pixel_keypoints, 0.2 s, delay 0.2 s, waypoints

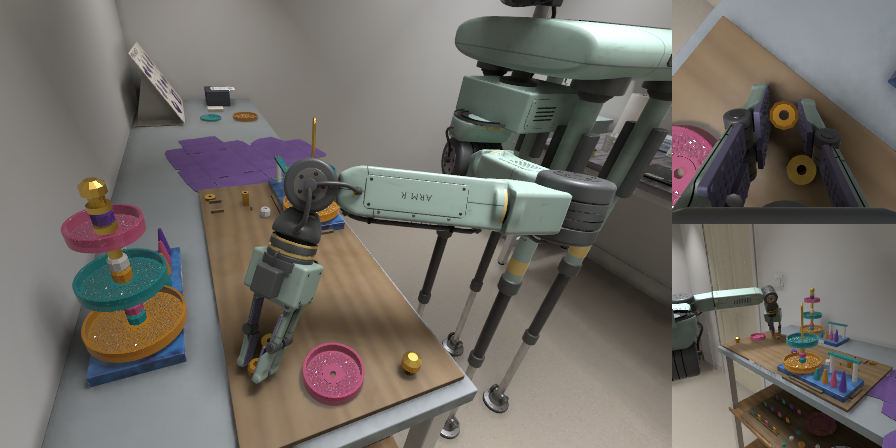R -107 183 464, -31 95 8, -87 -32 38, 23. Base. Camera 450, 7 -84 -53

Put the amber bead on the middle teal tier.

R447575499431706504412690495 B500500500
